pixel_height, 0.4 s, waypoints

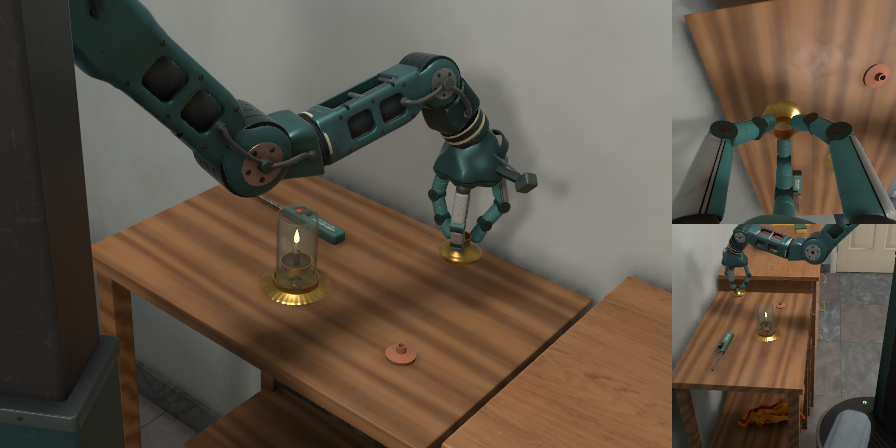R 205 711 1168, 1 100 1, -97 1 -22, 22, tips 0 -20 152, 16 9 152, -17 10 153. Base. Camera 812, 2 52 86, 100 -5 0

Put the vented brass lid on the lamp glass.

R406199149500500500485t500511496i486492493m513492493 B501500501
